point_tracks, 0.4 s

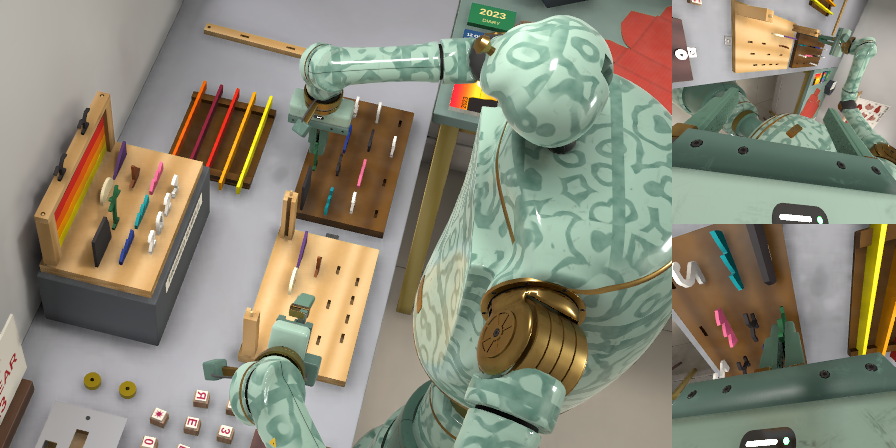R -35 -144 2087, -9 60 80, -97 -23 7, 5. L -54 161 1545, 13 -20 97, 22 -95 -23, 110. Base. Camera 1628, 9 -60 -80
0: (321.4, 101.5, 1.991)
1: (322.9, 147.0, 2.086)
2: (310.0, 144.1, 2.088)
10: (280.0, 368.4, 1.429)
11: (306.0, 295.9, 1.530)
12: (285.7, 382.9, 1.560)
base: (0.000, 0.000, 0.000)

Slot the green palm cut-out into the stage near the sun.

0: (327.0, 93.0, 1.956)
1: (326.9, 139.5, 2.051)
2: (316.3, 137.0, 2.052)
10: (279.9, 368.5, 1.429)
11: (306.0, 295.9, 1.530)
12: (285.6, 382.9, 1.560)
